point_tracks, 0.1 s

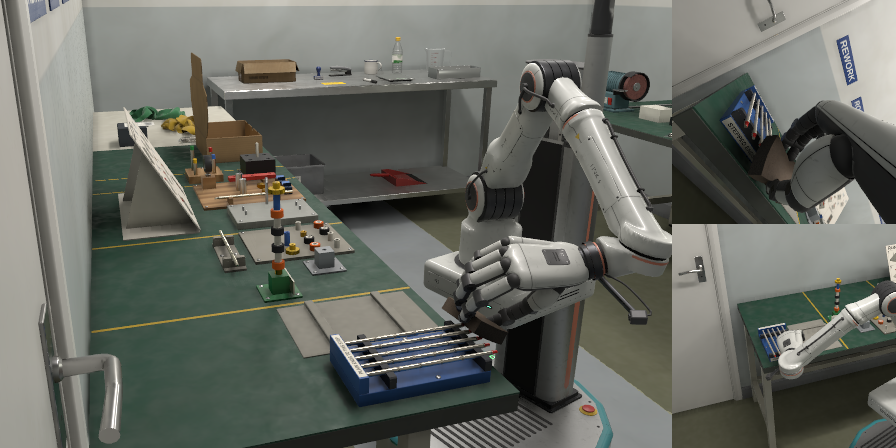R 250 159 1184, -61 59 53, -78 -36 -51, 44, tips 21 32 177, 30 98 178, 5 97 178, -18 90 173, -39 93 155. Base. Camera 600, 0 -94 -33
0: (531.9, 276.6, 1.121)
1: (491.3, 319.9, 1.201)
2: (466.3, 309.2, 1.168)
3: (0.021, 0.032, 0.177)
4: (0.030, 0.098, 0.178)
5: (0.005, 0.097, 0.178)
6: (-0.018, 0.090, 0.173)
7: (-0.039, 0.093, 0.155)
base: (0.000, 0.000, 0.000)

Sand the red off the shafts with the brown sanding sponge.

0: (532.6, 277.7, 1.119)
1: (489.0, 319.7, 1.195)
2: (470.1, 311.7, 1.170)
3: (0.021, 0.038, 0.176)
4: (0.030, 0.095, 0.178)
5: (0.006, 0.095, 0.177)
6: (-0.018, 0.091, 0.173)
7: (-0.039, 0.094, 0.155)
